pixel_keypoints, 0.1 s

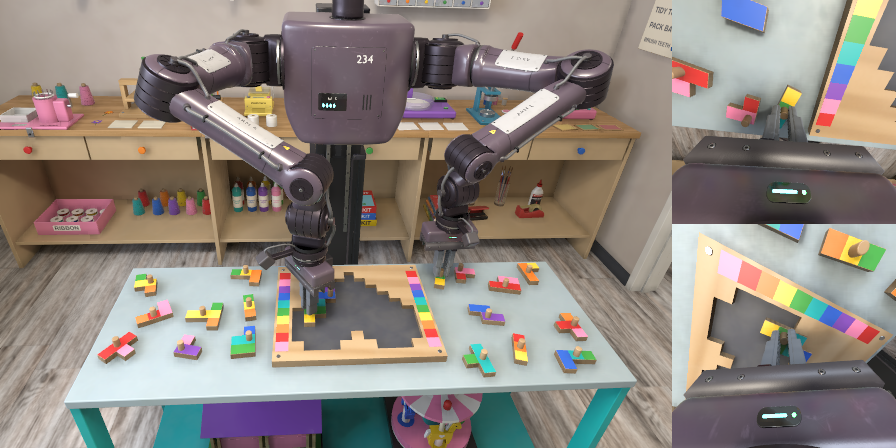R -54 165 898, -3 85 53, -56 -46 69, 11. L 240 105 1011, -3 84 54, -99 4 -12, 10. Base. Camera 651, 3 -85 -53

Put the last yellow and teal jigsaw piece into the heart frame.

R471550501477630495466611507 L612489483599557484608557483 B500500500
